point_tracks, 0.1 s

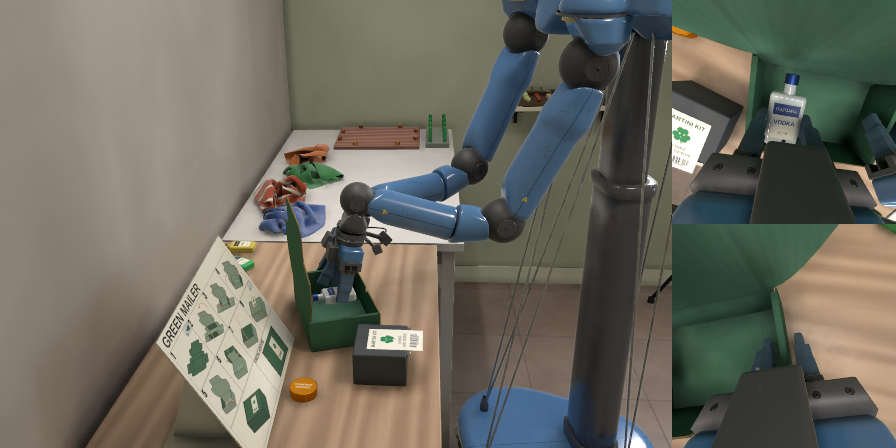R -35 134 1752, -48 84 25, -20 -38 90, 30. L 9 153 1563, -16 92 35, -20 -37 90, 45. Base. Camera 871, -4 -92 -39
0: (344.1, 236.4, 1.722)
1: (323.1, 280.3, 1.729)
2: (319.6, 271.5, 1.774)
10: (348.2, 242.1, 1.522)
11: (336.2, 284.0, 1.593)
12: (342.2, 297.3, 1.533)
base: (0.000, 0.000, 0.000)

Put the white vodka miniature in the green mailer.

0: (343.3, 220.1, 1.714)
1: (322.2, 264.3, 1.722)
2: (318.8, 255.8, 1.767)
10: (347.6, 256.8, 1.537)
11: (335.9, 298.0, 1.606)
12: (341.4, 310.7, 1.551)
